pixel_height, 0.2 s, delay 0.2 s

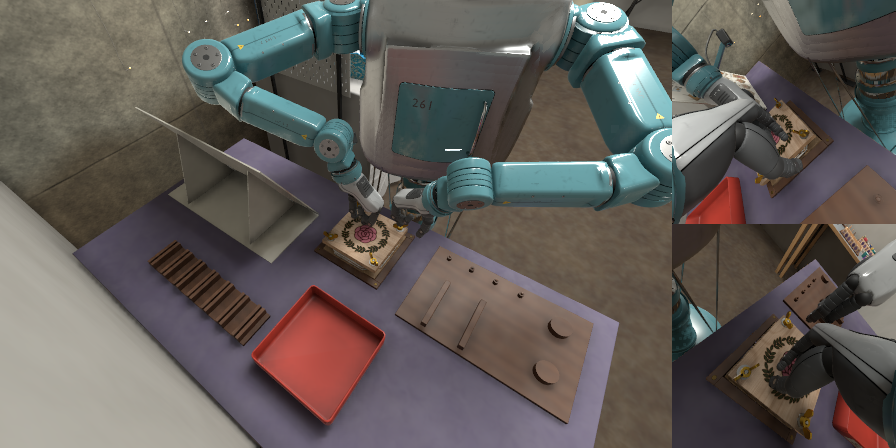R 39 600 516, -19 97 13, 80 23 -56, 5, tips 15 32 124, 16 60 125, 6 44 75. L 146 562 453, 6 100 -2, 73 -6 -68, 22, tips 15 -22 125, 15 -73 125, 6 -44 74. Base. Camera 656, -3 77 64, 100 3 0

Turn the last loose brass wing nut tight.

R358219045501500501515t500500499i496532501m499500499 L414218087503518507501t500500500i500500500m500500500 B500500500
